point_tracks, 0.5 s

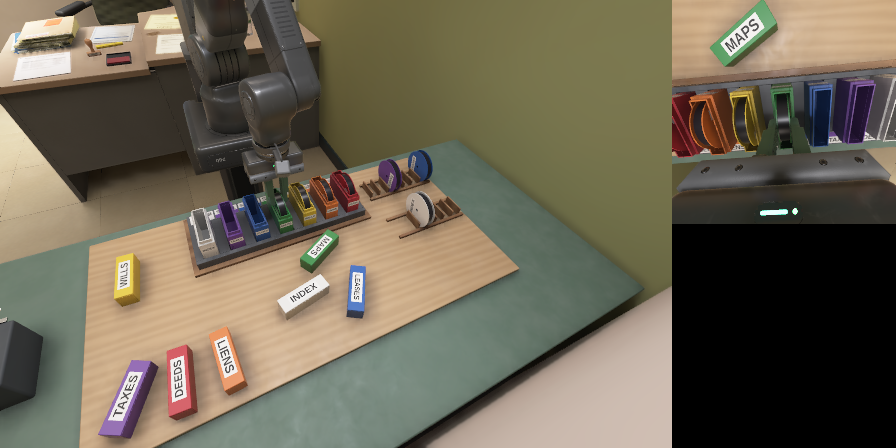R -130 -60 677, -6 66 75, -90 29 -33, 17. Base. Camera 575, 4 -66 -75
0: (271.5, 151.1, 0.587)
1: (284.8, 194.1, 0.683)
2: (268.7, 198.5, 0.671)
base: (0.000, 0.000, 0.000)

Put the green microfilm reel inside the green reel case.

0: (271.4, 151.6, 0.588)
1: (287.4, 193.8, 0.686)
2: (266.2, 199.7, 0.670)
